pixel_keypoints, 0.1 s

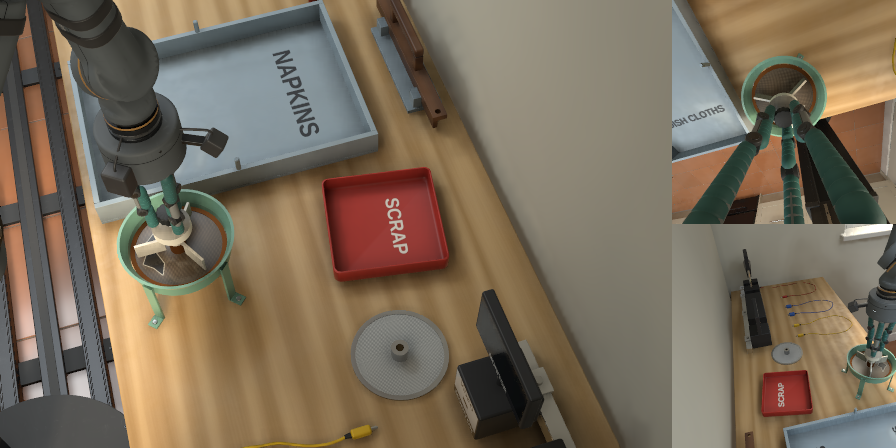R -225 -12 1238, 4 54 84, 65 62 -43, 27. Camera 1187, -4 -54 -84

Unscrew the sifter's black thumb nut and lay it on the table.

R314405501324463503340509497
